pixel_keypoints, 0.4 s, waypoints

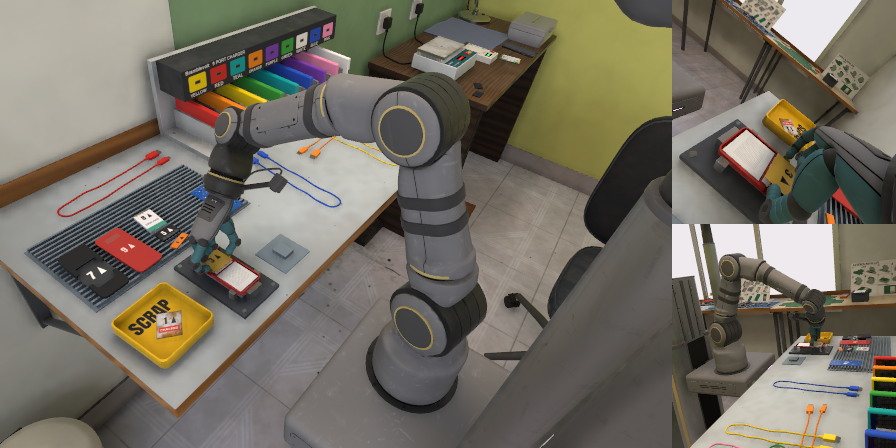R -193 64 728, 2 79 61, -56 51 -65, 24, tips 14 14 91, 14 65 92, 5 37 53. Base. Camera 586, 11 -73 -67

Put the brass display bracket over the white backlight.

R368470506389551499377566513t500508498i501492497m500500500 B500500500
